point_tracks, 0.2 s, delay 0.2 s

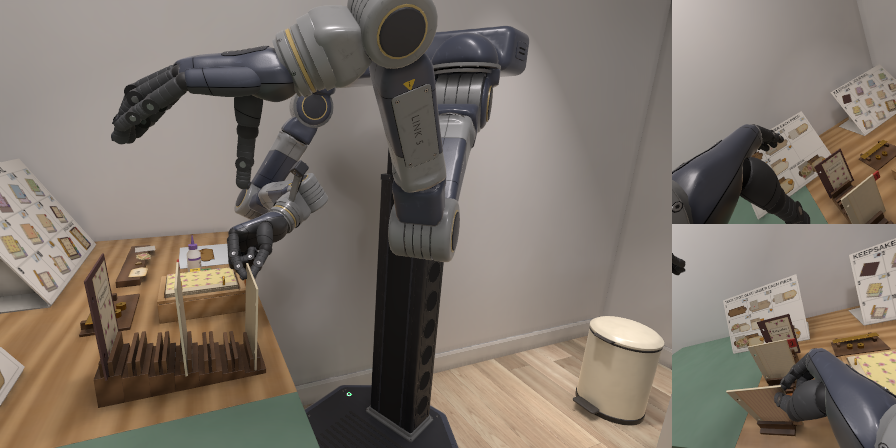R -145 81 628, 11 76 -64, -98 -2 -19, 0, tips 15 42 123, 17 54 125, 7 44 66, -10 41 58, -21 39 53. L -152 -73 397, -48 79 38, 87 40 27, 96, tips 15 12 123, 21 -106 124, 4 -106 125, -13 -107 122, -28 -104 102. Base. Camera 371, 2 -97 -25
0: (250.0, 217.9, 0.705)
1: (253.6, 272.0, 0.630)
2: (241.2, 272.1, 0.626)
3: (0.015, 0.042, 0.123)
4: (0.017, 0.054, 0.125)
5: (0.007, 0.044, 0.066)
6: (-0.010, 0.041, 0.058)
7: (-0.021, 0.039, 0.053)
10: (234.0, 42.4, 0.351)
11: (242.6, 177.3, 0.413)
12: (134.4, 127.4, 0.382)
13: (0.015, 0.012, 0.123)
14: (0.021, -0.106, 0.124)
15: (0.004, -0.106, 0.125)
16: (-0.013, -0.107, 0.122)
17: (-0.028, -0.104, 0.102)
base: (0.000, 0.000, 0.000)

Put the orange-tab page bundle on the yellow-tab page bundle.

0: (243.5, 197.6, 0.716)
1: (250.0, 248.0, 0.642)
2: (237.9, 248.4, 0.638)
3: (0.017, 0.063, 0.114)
4: (0.020, 0.033, 0.114)
5: (0.007, 0.045, 0.062)
6: (-0.011, 0.042, 0.056)
7: (-0.021, 0.041, 0.052)
10: (233.8, 42.4, 0.351)
11: (242.5, 177.3, 0.413)
12: (134.3, 127.4, 0.382)
